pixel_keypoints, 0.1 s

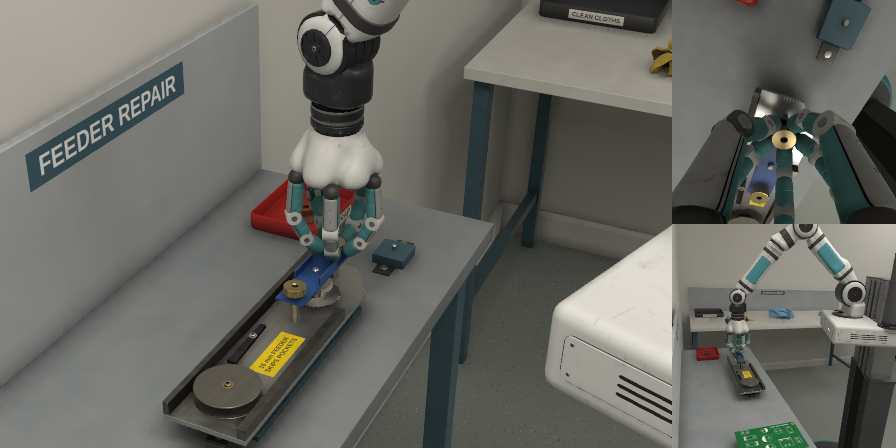R -1 19 1247, -2 87 50, 49 44 -75, 22, tips 0 -19 148, 18 -6 147, 11 15 147, -11 16 148, -18 -6 147. Base. Camera 725, 2 -87 -50

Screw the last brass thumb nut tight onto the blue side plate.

R501387500496515497500532503t500504497i496501497m498497498r503496497l505501498
